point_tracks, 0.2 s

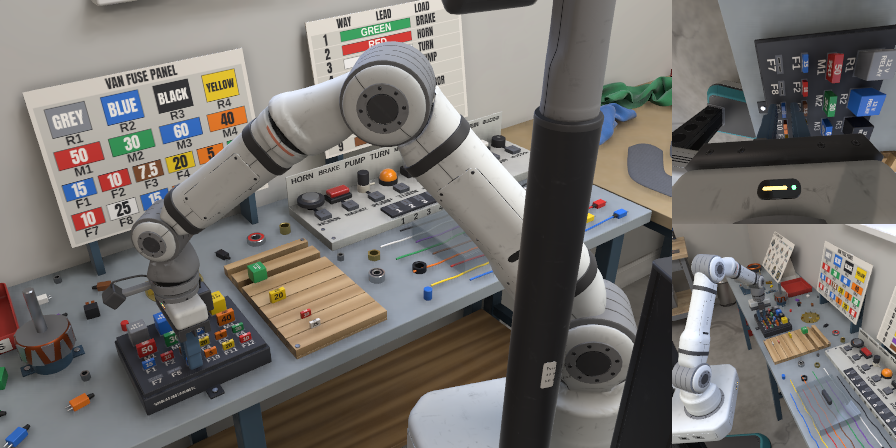R -223 202 1007, 6 87 50, -52 -40 76, 18. Camera 725, -5 -86 -50
0: (176.4, 290.7, 0.947)
1: (194.9, 361.0, 0.992)
2: (186.2, 347.4, 1.021)

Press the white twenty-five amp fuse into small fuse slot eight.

0: (175.4, 286.4, 0.943)
1: (194.0, 357.1, 0.988)
2: (185.3, 343.5, 1.017)
